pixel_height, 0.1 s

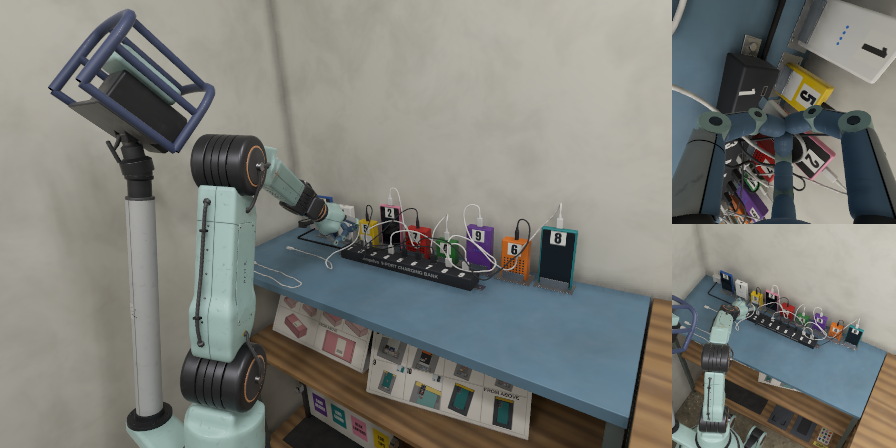R -9 436 1111, 48 65 59, 50 -76 42, 1, tips 0 -7 131, 9 4 133, -8 4 133. Base. Camera 527, -4 34 94, 99 11 0

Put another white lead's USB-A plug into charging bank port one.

R352230082497494492499t500502499i495498497m505498497 B500500500
